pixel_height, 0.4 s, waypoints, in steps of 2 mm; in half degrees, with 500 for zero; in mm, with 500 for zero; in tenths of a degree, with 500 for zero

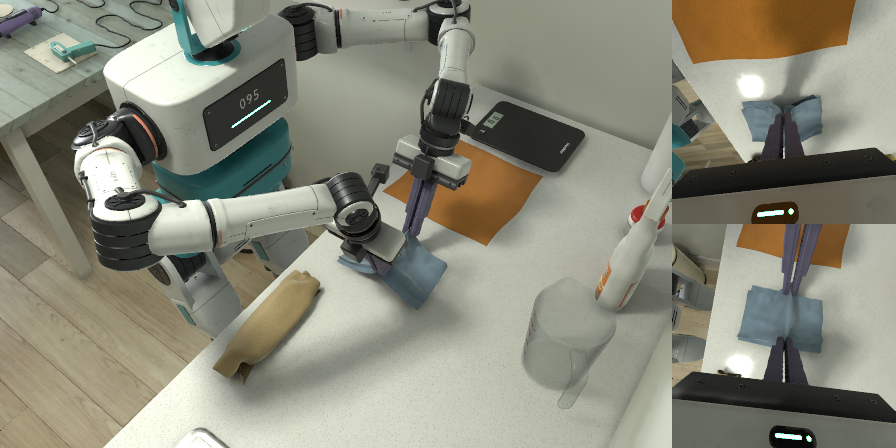R 58 867 693, 22 94 27, 80 -1 -61, 4. L 121 867 780, -21 94 -28, 80 0 -60, 4. Base. Camera 1837, -2 74 68, 100 3 0

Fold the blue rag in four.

R383253504501501500502 L416215504500502501496 B500500500
